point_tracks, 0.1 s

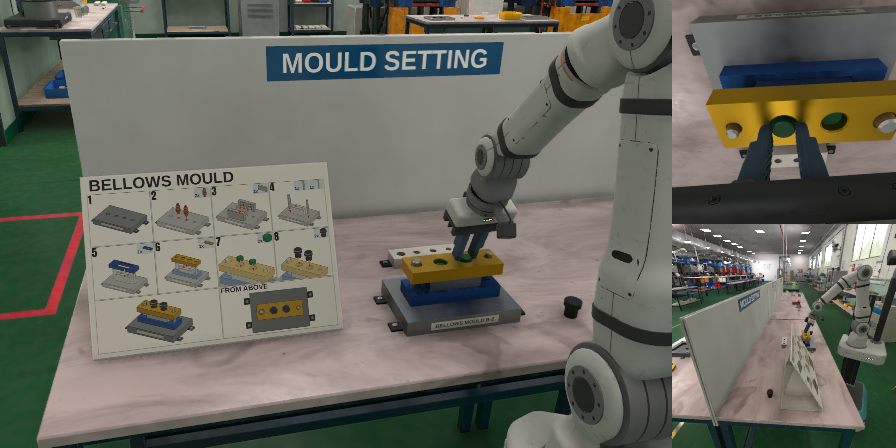R 238 51 1081, -11 70 70, -96 10 -25, 21. Base. Camera 622, 2 -90 -43
0: (483.1, 203.3, 0.997)
1: (474.5, 249.5, 1.086)
2: (454.3, 252.0, 1.076)
base: (0.000, 0.000, 0.000)

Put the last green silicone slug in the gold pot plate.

0: (483.1, 203.4, 0.997)
1: (473.9, 249.6, 1.086)
2: (455.0, 252.0, 1.076)
base: (0.000, 0.000, 0.001)
